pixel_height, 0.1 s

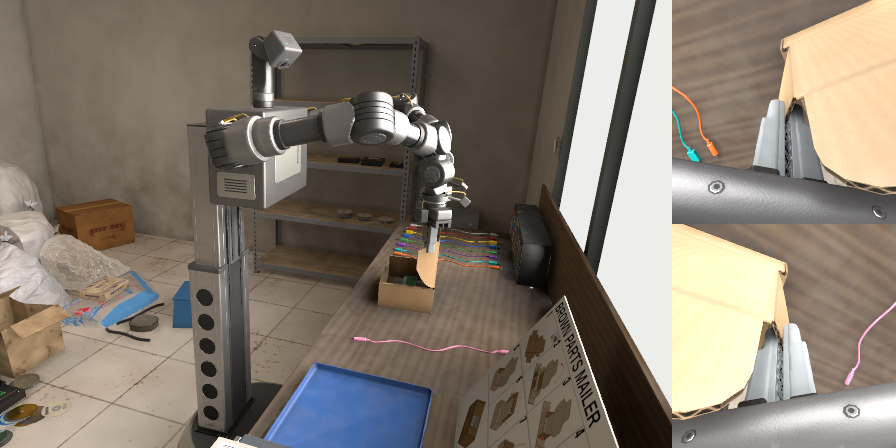R 270 411 1166, -1 100 0, 33 0 -94, 2. L 328 411 1406, -1 100 1, -75 0 -66, 2. Base. Camera 611, 1 29 96, 100 -3 0

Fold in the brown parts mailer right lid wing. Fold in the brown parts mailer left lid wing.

R423247197498524491501 L427223198496474491501 B500500500
